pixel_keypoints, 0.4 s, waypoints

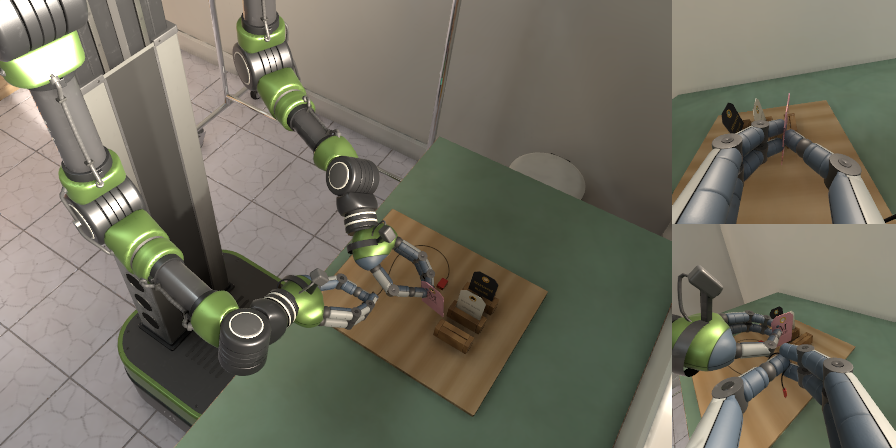R 50 127 1063, 90 4 43, 25 75 -61, 0, tips 0 -3 144, 12 4 146, -12 3 146. L 154 113 1124, 75 66 -2, -63 71 -30, 0, tips 0 7 144, 12 -6 146, -12 -6 146. Base. Camera 1865, 1 -63 -78

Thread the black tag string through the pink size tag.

R463613500527603501532621499t500510495i500492496m500492496 L538508523575592511583581500t500490495i500508496m500509496 B500500500
